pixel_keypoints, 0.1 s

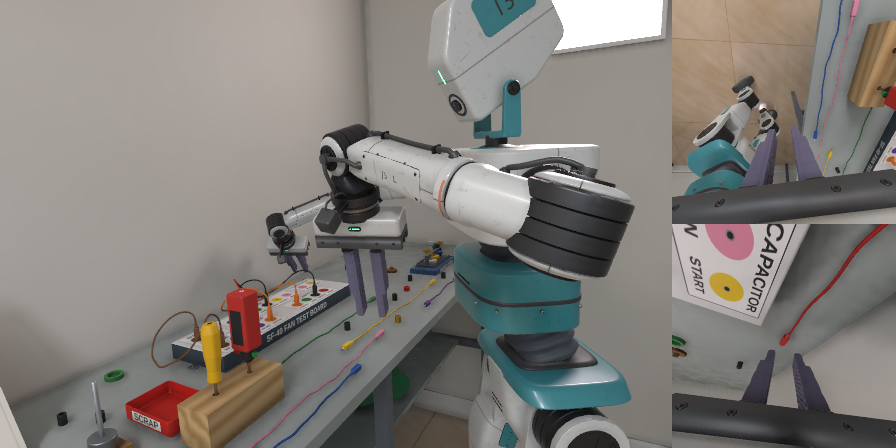R -125 152 1598, 21 57 79, -97 2 25, 29. L 58 131 730, 16 89 43, -94 0 35, 24. Base. Camera 1324, -6 -98 -17

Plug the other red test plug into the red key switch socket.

R455538507471565506458564506 L525523500 B500500500
